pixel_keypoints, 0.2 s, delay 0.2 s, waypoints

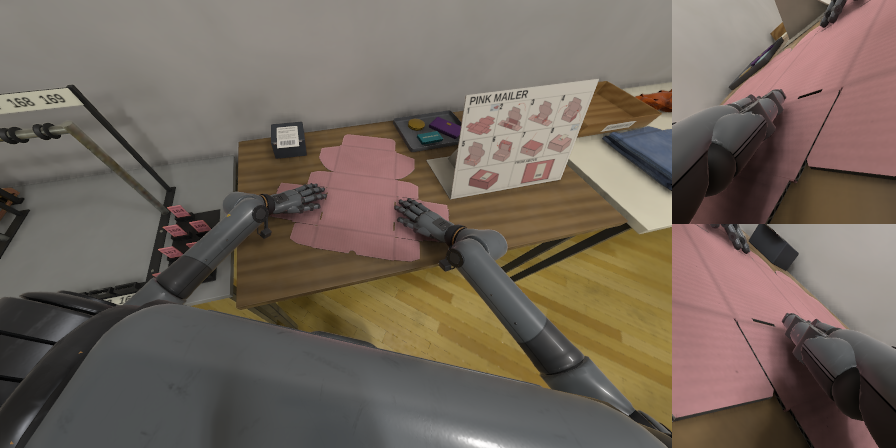R 252 29 723, -15 29 94, -49 -85 18, 28, tips 58 103 74, 33 143 97, 6 154 101, -22 144 97. L -115 -34 764, 24 35 91, -76 64 -5, 29, tips 58 -103 74, 33 -143 96, 6 -153 100, -22 -144 96. Base. Head 12 58. Camera 1370, 0 -53 -85

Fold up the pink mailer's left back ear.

R610467383589499402581483401t500501500i500501499m500499501r500500500 L445432393457468407467458408t500500500i500501501m500501501r500500500 B500500499
